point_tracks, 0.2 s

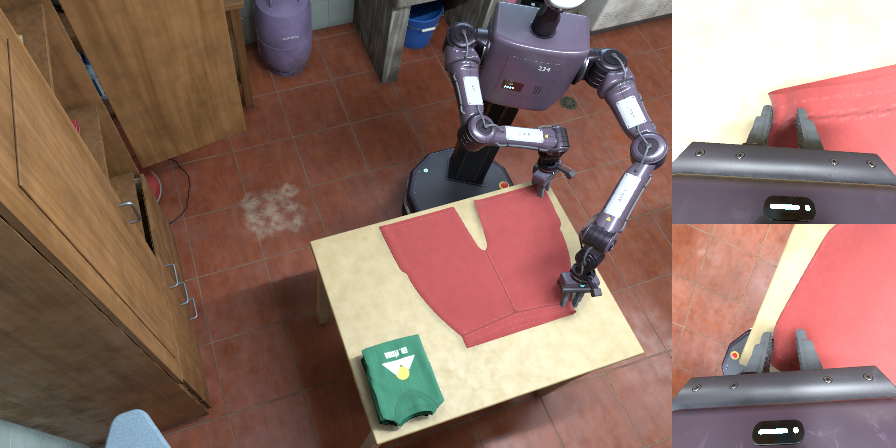R 743 -119 2013, 16 62 77, -68 63 -37, 29. L 754 255 1818, -3 76 65, -100 0 -4, 29. Base. Camera 2505, 3 -46 -89
0: (546.6, 166.4, 1.921)
1: (546.1, 185.5, 2.022)
2: (538.6, 193.9, 2.004)
10: (579.7, 276.2, 1.740)
11: (560.6, 302.0, 1.817)
12: (575.6, 301.9, 1.819)
base: (0.000, 0.000, 0.000)

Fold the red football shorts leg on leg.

0: (545.8, 167.4, 1.923)
1: (545.0, 186.7, 2.023)
2: (538.3, 194.2, 2.008)
10: (579.0, 276.7, 1.743)
11: (561.2, 302.6, 1.820)
12: (574.1, 302.5, 1.822)
